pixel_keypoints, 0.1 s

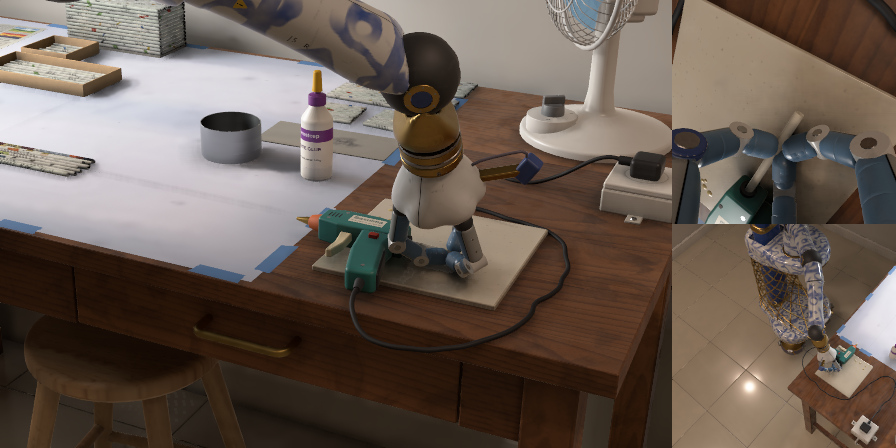R 120 38 1166, 19 68 71, -46 70 -55, 4, tips 0 -14 132, 7 4 133, -7 4 132. Camera 1282, 2 -91 -42

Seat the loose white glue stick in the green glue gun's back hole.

R598430500615541499608561501t500503499i497498497m502498498
